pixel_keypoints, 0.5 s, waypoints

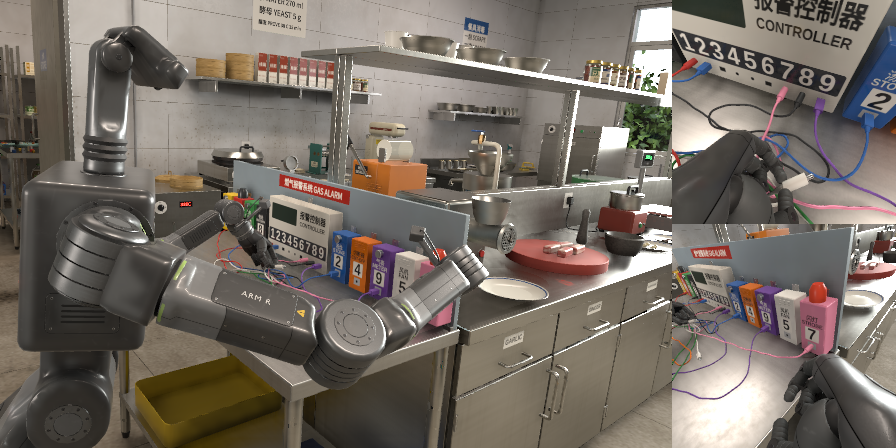R 130 176 1086, -65 63 43, 44 -16 88, 10, tips 18 29 106, 17 65 108, 7 43 74, -10 40 66, -21 40 59. L -183 137 1549, 45 88 -16, -20 -8 -98, 1, tips 17 -35 106, 19 -57 109, 7 -45 62, -10 -42 56, -22 -42 51. Base. Camera 526, 6 -98 -21

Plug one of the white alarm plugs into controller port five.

R603574500557628497563619502t499500500i500500500m500500500r500500500l500500500 L415510515435559534434560528t502480487i504520486m500500500r500500500l501501501 B500500500
